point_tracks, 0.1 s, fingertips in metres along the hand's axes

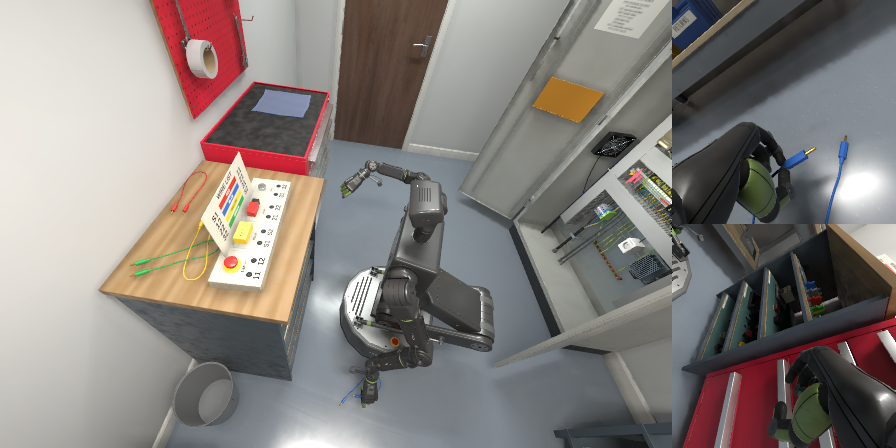R 49 -159 1478, -55 49 67, -46 49 -74, 15, tips 17 26 107, 17 68 107, 6 43 74, -10 40 66, -22 39 60. L 133 875 1318, -17 63 75, -1 -77 64, 0, tips 18 -38 106, 19 -57 107, 6 -45 63, -10 -43 56, -22 -42 51. Base. Camera 1630, 8 -65 -76
0: (356.4, 182.4, 1.397)
1: (344.9, 193.7, 1.490)
2: (342.2, 196.2, 1.465)
3 thumb: (0.017, 0.026, 0.107)
4 index: (0.017, 0.068, 0.107)
5 middle: (0.006, 0.043, 0.074)
6 ring: (-0.010, 0.040, 0.066)
7 little: (-0.022, 0.039, 0.060)
10: (367.4, 392.1, 1.228)
11: (361.0, 393.2, 1.325)
12: (361.3, 397.9, 1.312)
13 thumb: (0.018, -0.038, 0.106)
14 index: (0.019, -0.057, 0.107)
15 middle: (0.006, -0.045, 0.063)
16 ring: (-0.010, -0.043, 0.056)
17 little: (-0.022, -0.042, 0.051)
base: (0.000, 0.000, 0.000)

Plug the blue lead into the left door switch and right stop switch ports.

10: (363.7, 391.7, 1.222)
11: (356.4, 392.5, 1.319)
12: (356.6, 397.3, 1.306)
13 thumb: (0.018, -0.043, 0.103)
14 index: (0.020, -0.053, 0.105)
15 middle: (0.006, -0.044, 0.063)
16 ring: (-0.011, -0.042, 0.056)
17 little: (-0.021, -0.041, 0.052)
